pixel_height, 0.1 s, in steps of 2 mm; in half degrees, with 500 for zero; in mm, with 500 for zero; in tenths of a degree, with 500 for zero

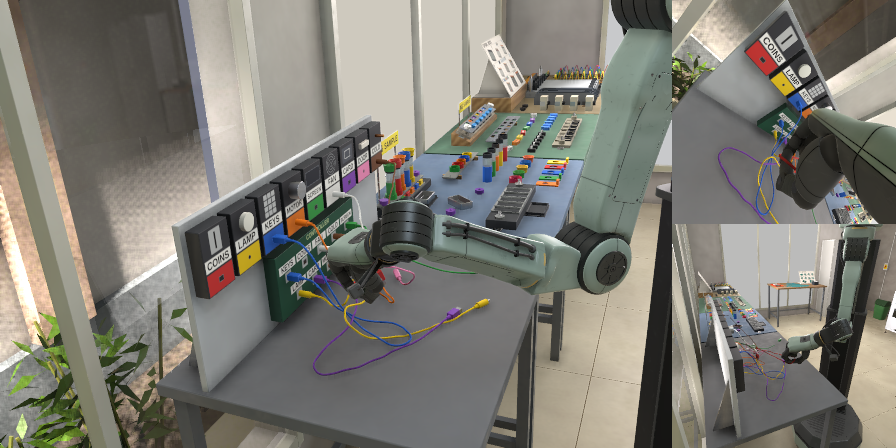R -2 520 984, 8 92 39, -62 -26 74, 0, tips 20 50 129, 25 61 131, 8 54 76, -13 52 68. Base. Camera 1550, -3 36 93, 100 8 0

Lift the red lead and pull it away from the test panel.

R358293515500499500500t507524484i505478482m500500500r500500500 B500500500
